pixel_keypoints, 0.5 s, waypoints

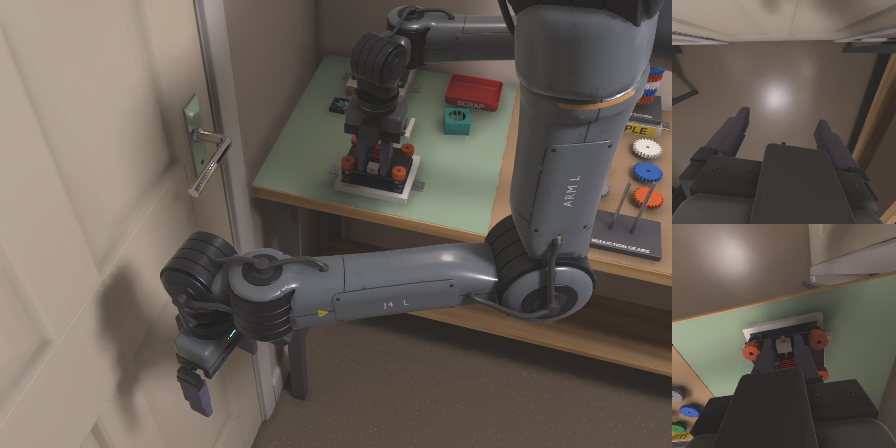R 66 -106 1192, 0 69 72, -95 -22 22, 29. L -145 196 893, 0 69 72, 47 -64 61, 94. Base. Camera 852, 0 -69 -72

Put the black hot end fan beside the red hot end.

R538287475 L377641500
